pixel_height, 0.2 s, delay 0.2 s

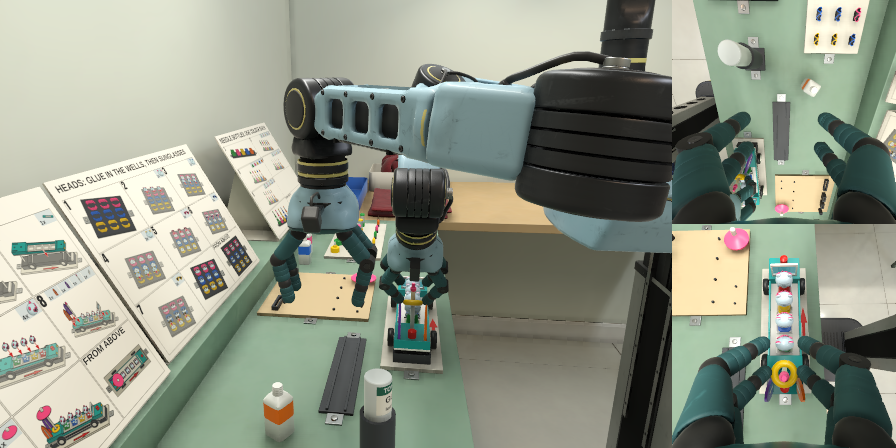R 124 334 754, 7 86 51, 99 1 -15, 28, tips 18 -22 131, 19 22 131, -19 22 132, -19 -22 131. L -16 249 565, 0 100 0, -99 0 14, 69, tips 19 43 131, 19 -43 131, -19 -43 131, -19 43 131. Base. Camera 450, 0 28 96, 100 1 0

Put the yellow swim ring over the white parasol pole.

R411306082500500500501t500500500m500494498r500506498 L325287202500500500501i500500500m500500500r500500500 B500500500
